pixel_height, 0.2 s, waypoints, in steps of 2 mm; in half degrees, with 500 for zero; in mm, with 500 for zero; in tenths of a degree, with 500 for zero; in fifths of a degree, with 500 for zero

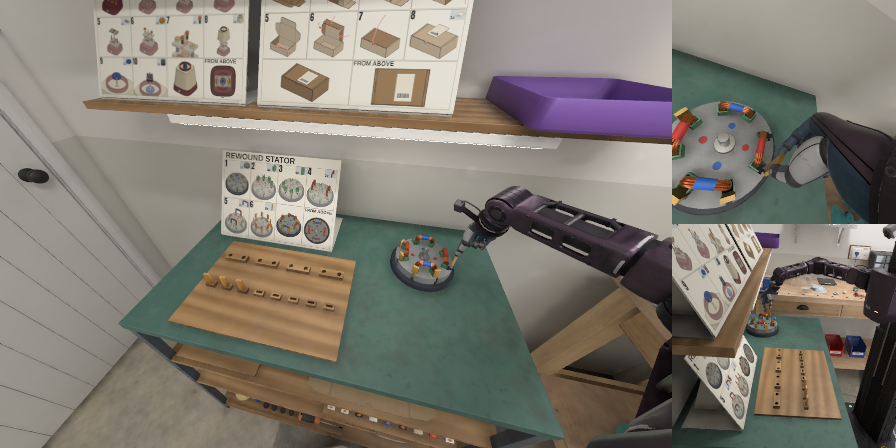R 337 447 428, -30 95 -12, 58 28 77, 5, tips 13 26 104, 13 52 105, 5 37 56, -8 34 50, -18 34 45. Base. Head -7 39. Camera 1419, 0 63 77, 100 0 0

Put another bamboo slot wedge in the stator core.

R457251482500500501495t501505499i501495499m500500501r500500500l500500500 B500500500 E501501
